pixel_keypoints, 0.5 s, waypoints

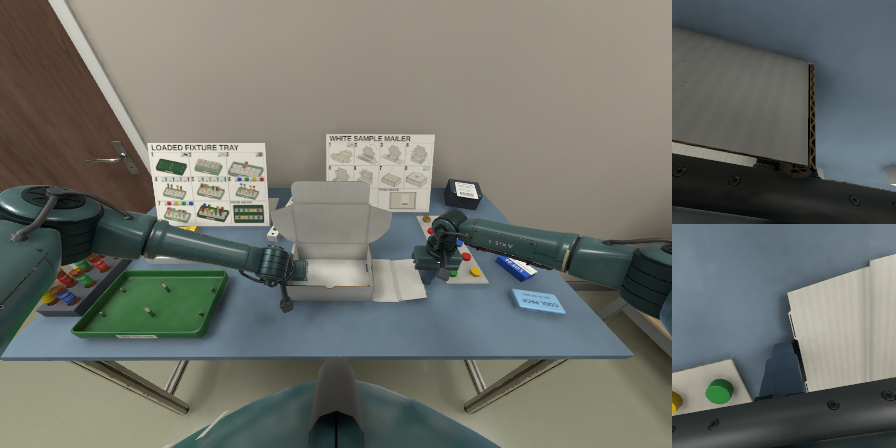R 264 163 653, 0 77 64, -100 -2 3, 0. L -127 149 657, 2 32 95, -100 0 2, 9. Base. Head 0 40. Camera 558, 0 -77 -64

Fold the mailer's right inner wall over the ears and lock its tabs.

R600539506591581505585581505 L446573514453578513459578514 B500500500
